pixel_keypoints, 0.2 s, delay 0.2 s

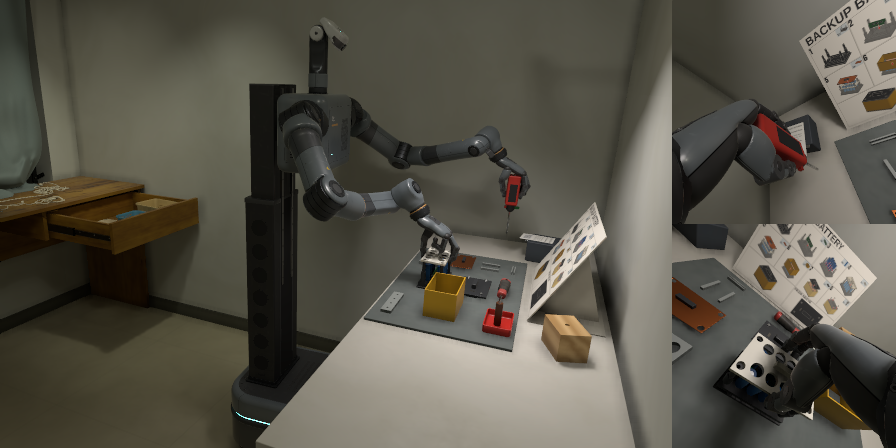R 316 99 1548, -2 96 29, 92 13 -36, 68, tips 17 5 124, 27 89 125, 6 89 124, -14 43 57. L 631 -107 1773, -1 96 29, -98 -6 16, 36, tips 13 -21 123, 26 -72 125, 6 -74 125, -14 -67 121. Base. Camera 613, 3 -96 -28

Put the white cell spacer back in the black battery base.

R603491501589543499612549502t503531497i499485500m500484498r500500500 L678403500668452499680454500t506468490i498520495m500513496r500500500 B500500500
